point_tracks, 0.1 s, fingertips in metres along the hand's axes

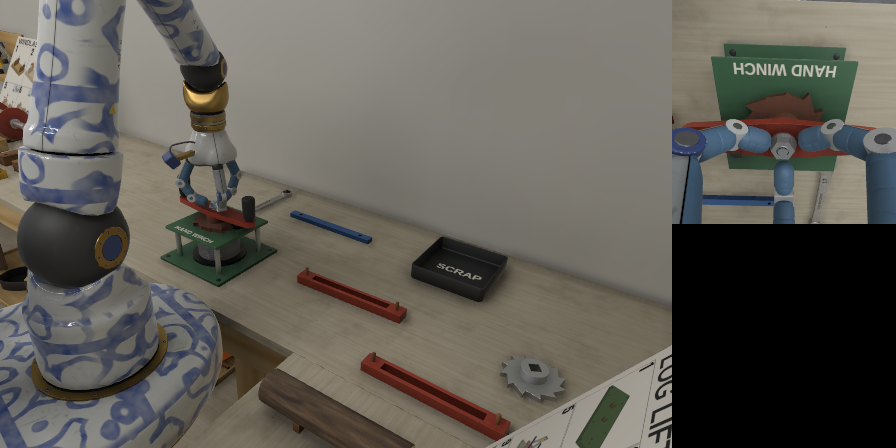R -226 -36 948, -3 89 46, -45 -42 79, 27, tips 0 -21 132, 19 11 133, -19 11 133. Base. Camera 517, 3 -89 -46
0: (209.5, 142.6, 0.893)
1: (218.2, 209.0, 0.930)
2: (211.6, 199.3, 0.967)
3 thumb: (0.000, -0.021, 0.132)
4 index: (0.019, 0.011, 0.133)
5 middle: (-0.019, 0.011, 0.133)
base: (0.000, 0.000, 0.000)

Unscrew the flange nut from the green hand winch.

0: (209.4, 142.8, 0.894)
1: (212.0, 209.7, 0.927)
2: (217.3, 199.1, 0.969)
5 middle: (-0.018, 0.010, 0.133)
